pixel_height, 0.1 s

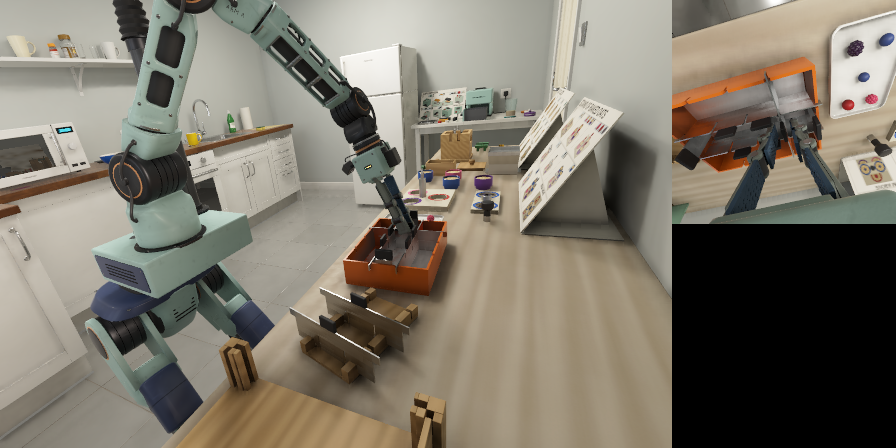R 120 293 698, 33 93 -17, 43 1 90, 24. Base. Camera 366, -5 37 93, 99 13 0

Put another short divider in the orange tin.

R403220077 B500500500
